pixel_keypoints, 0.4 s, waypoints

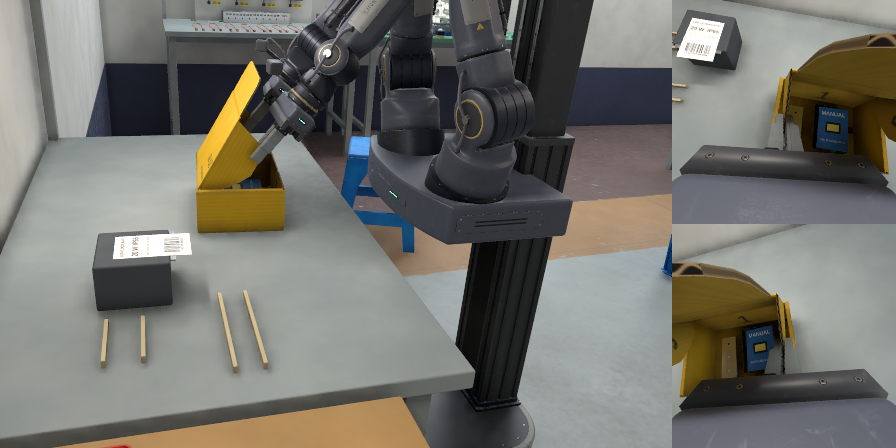R -187 -215 1344, -67 72 19, -13 -37 92, 3. L -147 -130 1166, -67 72 17, -28 -46 85, 3. Base. Camera 523, 6 -91 -41

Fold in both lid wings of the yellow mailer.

R453297507415358507415356502 L467333504423400501424406505 B500500500
